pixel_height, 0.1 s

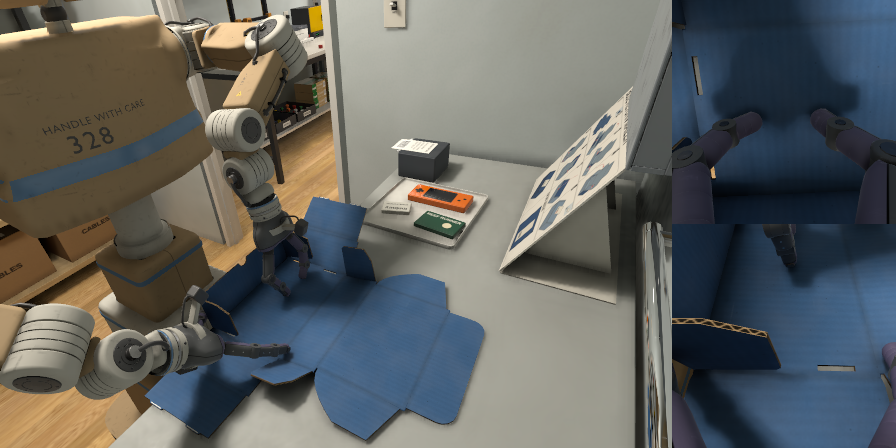R -199 508 468, 42 57 70, 86 0 -51, 126, tips 0 -90 138, 0 85 140. L -125 507 587, 21 97 -14, -52 -1 -86, 38, tips 0 29 145, 0 -25 145. Base. Camera 525, -5 54 84, 100 8 0

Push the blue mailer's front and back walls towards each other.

R245330016500500500500t500502501i500499501 L293280018500500500508t500503501i500495502 B500500500
